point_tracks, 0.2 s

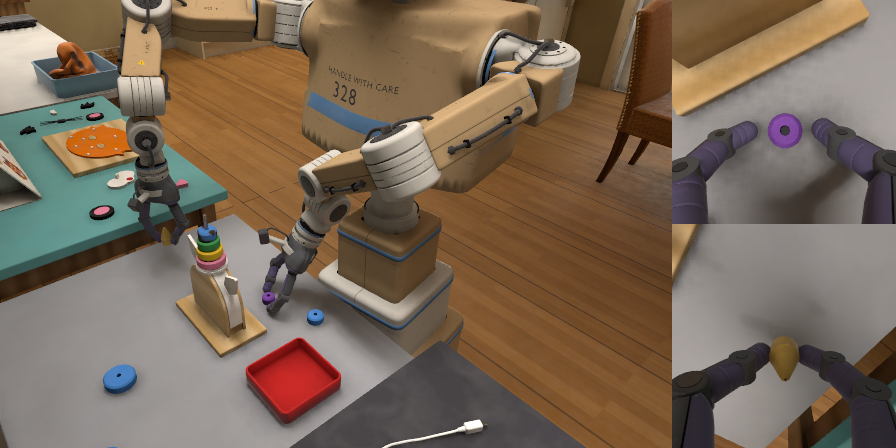R -359 28 1087, -1 83 55, -96 -16 22, 18, tips 0 -17 146, 0 17 147. L -133 145 1030, -50 79 37, -24 -53 81, 42, tips 0 30 146, 0 -29 147. Base. Camera 704, 1 -84 -55
0: (155.3, 186.7, 1.021)
1: (173.7, 237.7, 1.083)
2: (157.6, 234.8, 1.091)
3: (0.000, -0.017, 0.146)
4: (0.000, 0.017, 0.147)
10: (297.0, 249.4, 0.986)
11: (266.9, 285.4, 1.055)
12: (271.1, 305.5, 1.005)
13: (0.000, 0.030, 0.146)
14: (0.000, -0.029, 0.147)
base: (0.000, 0.000, 0.000)

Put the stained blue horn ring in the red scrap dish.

0: (155.3, 186.7, 1.021)
1: (170.5, 237.1, 1.084)
2: (160.8, 235.3, 1.090)
3: (0.000, -0.012, 0.144)
4: (0.000, 0.009, 0.144)
10: (296.3, 244.2, 0.976)
11: (266.3, 280.0, 1.049)
12: (269.8, 301.0, 0.996)
13: (0.000, 0.033, 0.146)
14: (0.000, -0.032, 0.147)
